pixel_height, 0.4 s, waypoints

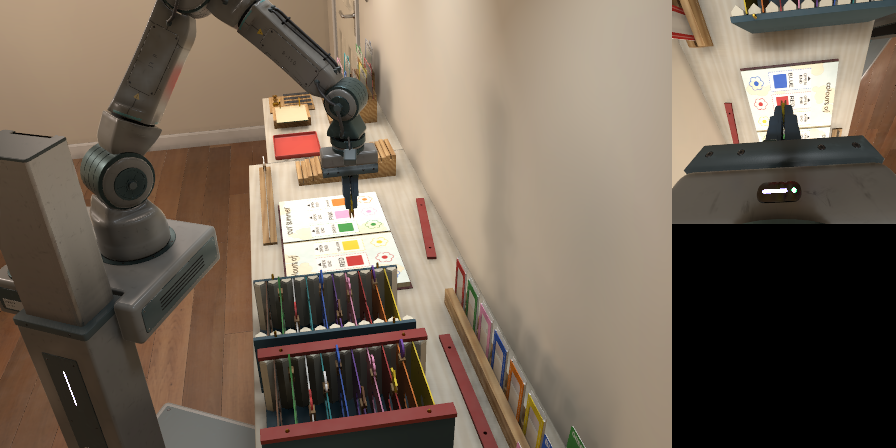R -2 635 1131, 0 100 1, -99 0 -12, 2. Base. Camera 847, -3 52 85, 100 5 0

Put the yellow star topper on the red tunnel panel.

R359239213500500500498 B500500500
